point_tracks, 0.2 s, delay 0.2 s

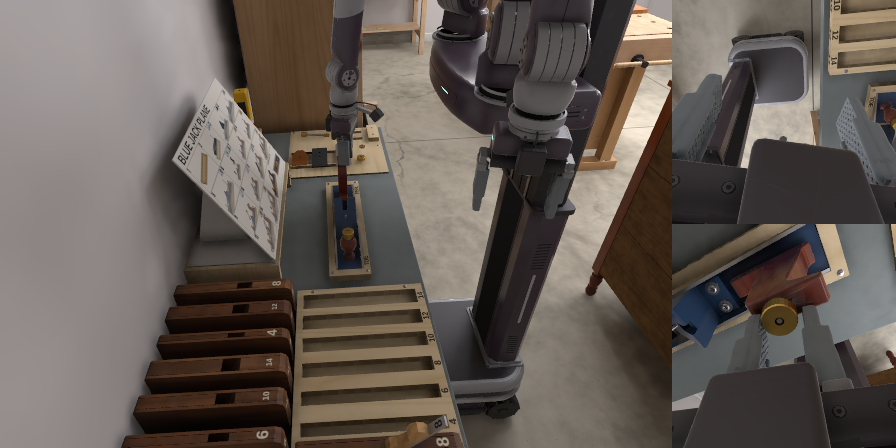R 26 -180 1159, 5 78 62, 22 -62 76, 30. L 269 -31 656, 4 78 63, -97 -12 21, 94. Base. Camera 716, -5 -78 -62
0: (343.1, 113.8, 1.085)
1: (342.8, 160.5, 1.141)
2: (346.6, 151.2, 1.178)
10: (531.4, 130.4, 0.581)
11: (473.2, 198.4, 0.669)
12: (552.6, 206.6, 0.644)
base: (0.000, 0.000, 0.000)

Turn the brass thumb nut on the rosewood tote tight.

0: (337.3, 113.9, 1.088)
1: (337.4, 160.5, 1.144)
2: (341.4, 151.3, 1.181)
10: (528.8, 129.3, 0.583)
11: (471.2, 197.4, 0.670)
12: (550.4, 205.5, 0.646)
